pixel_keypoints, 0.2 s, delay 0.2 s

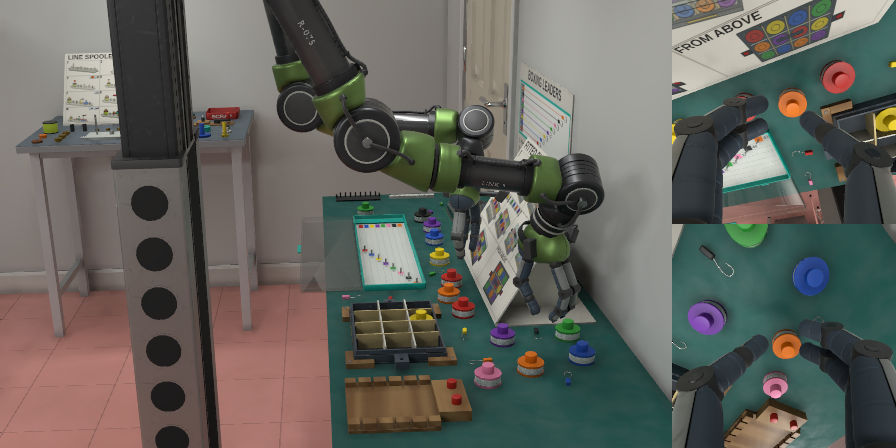R 357 143 1505, 11 96 25, 67 12 -73, 27, tips 0 -23 146, 12 21 147, -12 21 147. L 254 45 1761, 3 94 34, -40 32 -86, 28, tips 0 23 146, 12 -22 147, -12 -22 147. Base. Camera 721, -3 -95 -32

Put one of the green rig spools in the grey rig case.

R706526507696625502726623516t500499500i500501500m500501500 L616464547614551546616540543t500500500i500500500m500500500 B500500500
